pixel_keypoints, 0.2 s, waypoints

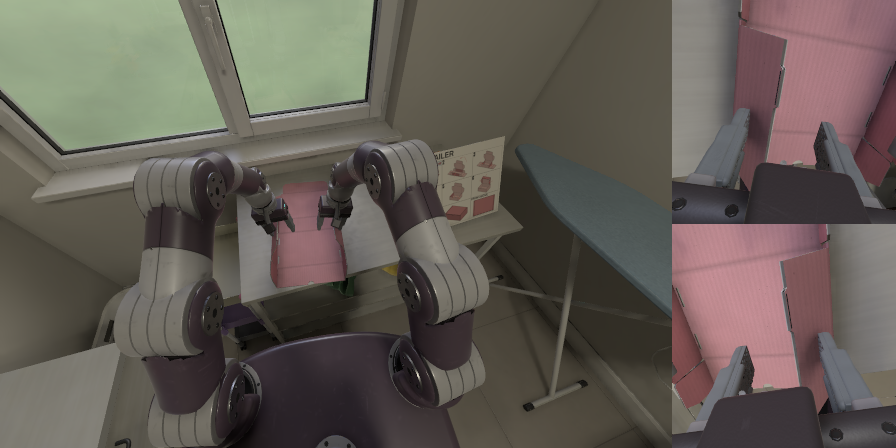R -21 4 792, -20 57 79, 97 0 24, 60. L -177 16 780, 17 54 83, 98 -20 -7, 60. Base. Camera 755, 0 -62 -78

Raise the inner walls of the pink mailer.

R510459489490495491511495489 L420470483446500485426507484 B500500500
